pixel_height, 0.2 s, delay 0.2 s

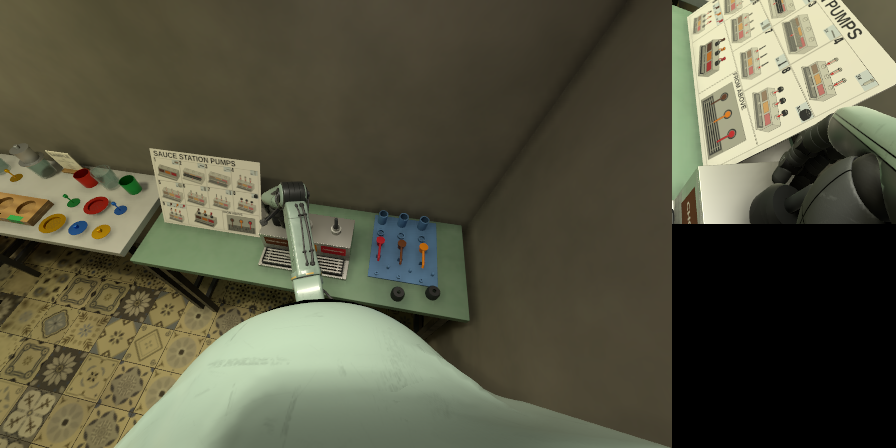R -205 804 570, 2 100 1, -61 0 79, 51, tips 20 21 149, 30 91 150, 8 91 150, -13 48 80. Base. Head -8 56. Camera 945, 0 83 56, 100 0 0

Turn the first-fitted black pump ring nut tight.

R278217139499438501501t499500500i500500500m500500500r500500500 B500500500
